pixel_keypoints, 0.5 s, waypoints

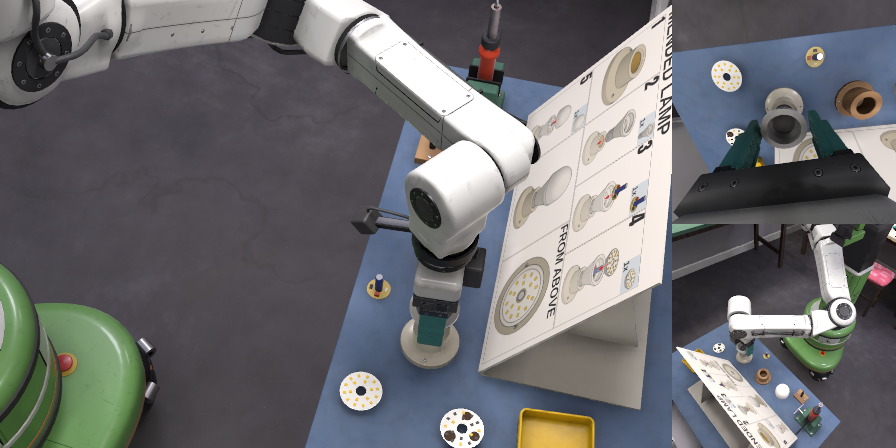R 114 97 1210, 0 58 81, 18 -80 57, 66. Camera 1126, 0 -58 -82

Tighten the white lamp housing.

R604537500626655507567593493
